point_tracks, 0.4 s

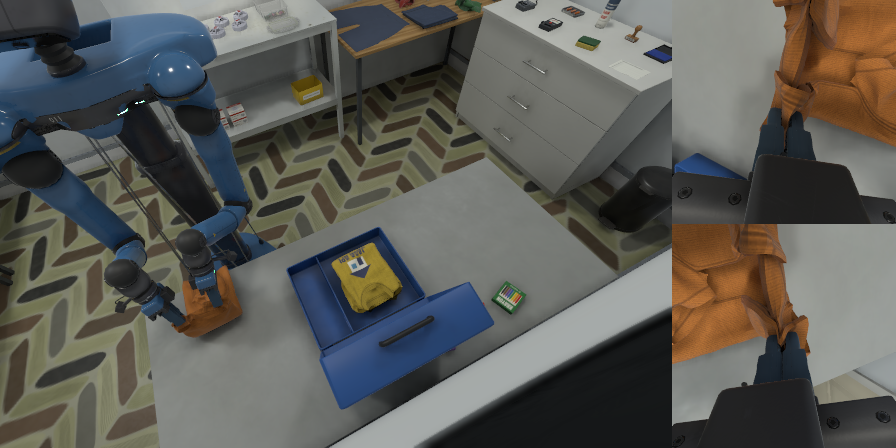R -477 291 932, 38 72 57, 38 44 -81, 5. L -372 240 956, 12 85 51, -39 -43 82, 7. Base. Camera 1823, -8 -55 -83
0: (149.5, 295.2, 0.864)
1: (178.5, 315.6, 0.943)
2: (178.2, 321.4, 0.922)
10: (202.8, 270.2, 0.895)
11: (215.7, 297.2, 0.967)
12: (216.3, 302.7, 0.945)
base: (0.000, 0.000, 0.000)

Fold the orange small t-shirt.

0: (146.3, 288.5, 0.865)
1: (175.6, 311.0, 0.938)
2: (175.2, 315.3, 0.921)
10: (200.4, 263.9, 0.896)
11: (213.4, 292.4, 0.965)
12: (213.7, 297.5, 0.942)
